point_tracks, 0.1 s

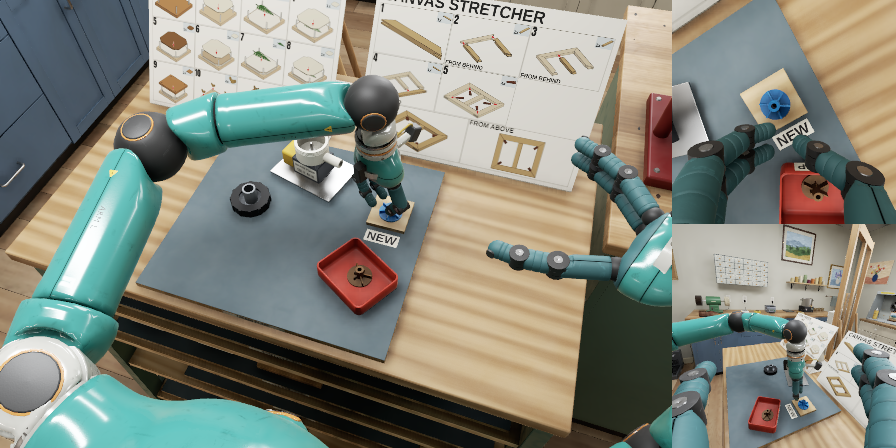R 210 -22 553, -71 -49 51, 68 -67 31, 126, tips 0 -75 146, 12 74 147, -12 74 147. L 79 -36 924, 14 52 84, 61 63 -49, 16, tips 0 17 145, 12 -16 146, -12 -16 146. Base. Camera 808, -5 -60 -80
0: (668.9, 264.5, 0.492)
1: (503.5, 250.7, 0.530)
2: (586.5, 154.6, 0.575)
3: (0.000, -0.075, 0.146)
4: (0.012, 0.074, 0.147)
5: (-0.012, 0.074, 0.147)
10: (377.3, 156.6, 0.822)
11: (389.6, 208.0, 0.915)
12: (375.6, 194.7, 0.932)
13: (0.000, 0.017, 0.145)
14: (0.012, -0.016, 0.146)
15: (-0.012, -0.016, 0.146)
base: (0.000, 0.000, 0.000)

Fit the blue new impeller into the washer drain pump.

0: (669.2, 264.7, 0.492)
1: (503.8, 250.9, 0.530)
2: (586.7, 154.7, 0.575)
10: (389.2, 145.1, 0.846)
11: (394.3, 200.0, 0.936)
12: (380.1, 186.9, 0.954)
15: (-0.012, -0.017, 0.147)
